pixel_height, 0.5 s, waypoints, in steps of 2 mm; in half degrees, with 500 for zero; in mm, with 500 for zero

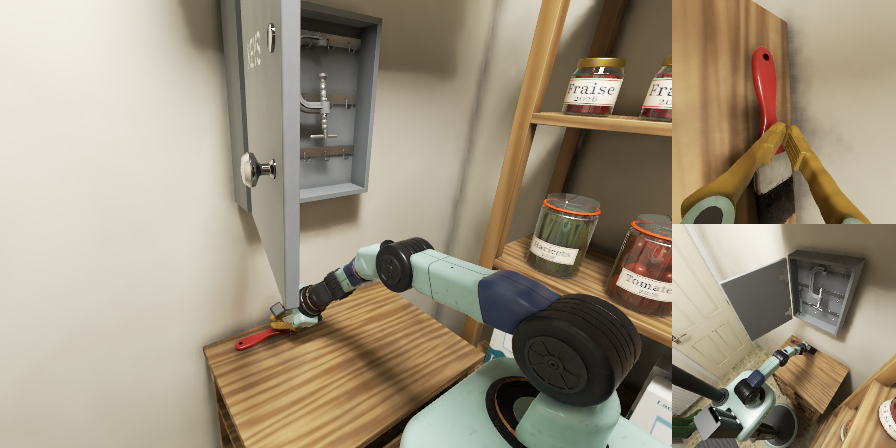R -117 516 634, -63 70 32, -21 -56 80, 0. Camera 1519, 2 38 93, 100 -5 0

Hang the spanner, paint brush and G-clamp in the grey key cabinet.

R294337500471481484500
